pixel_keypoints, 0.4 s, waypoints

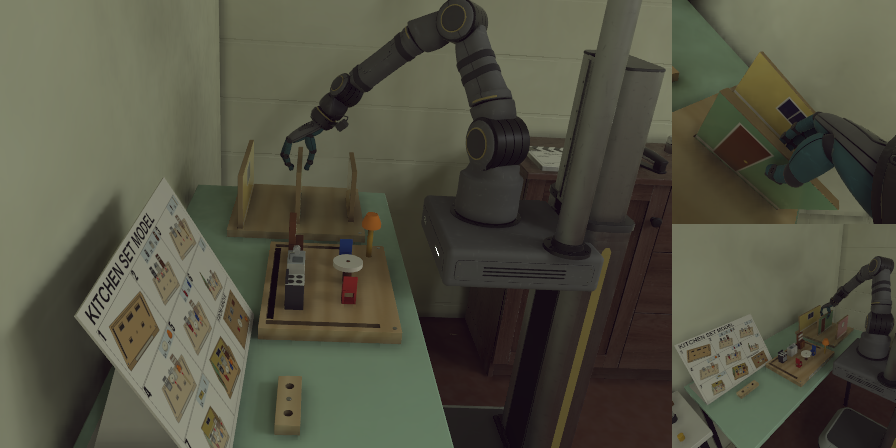R -91 -143 1552, -6 91 41, -100 -4 -5, 24, tips 12 21 104, 18 58 105, 4 57 105. Base. Camera 621, 6 -91 -41

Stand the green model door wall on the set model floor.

R464340500469412500456411500t500506500i500493500m500492500 B500500500
